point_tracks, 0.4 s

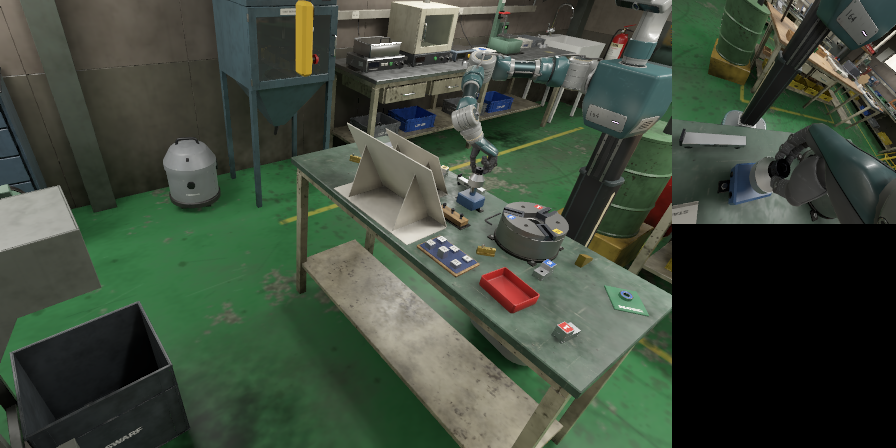R 524 -199 1458, -5 81 58, 100 3 5, 20, tips 16 29 124, 24 64 126, 6 64 125, -9 40 60, -21 40 55. Base. Camera 1618, 6 -82 -58
0: (487.5, 137.6, 1.388)
1: (473.2, 168.2, 1.457)
2: (484.0, 168.6, 1.459)
3: (0.016, 0.029, 0.124)
4: (0.024, 0.064, 0.126)
5: (0.006, 0.064, 0.125)
6: (-0.009, 0.040, 0.060)
7: (-0.021, 0.040, 0.055)
base: (0.000, 0.000, 0.000)

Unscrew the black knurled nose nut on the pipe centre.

0: (487.7, 137.4, 1.388)
1: (477.5, 169.5, 1.449)
2: (479.5, 166.9, 1.467)
3: (0.016, 0.042, 0.120)
4: (0.022, 0.056, 0.123)
5: (0.006, 0.058, 0.123)
6: (-0.009, 0.041, 0.058)
7: (-0.021, 0.041, 0.052)
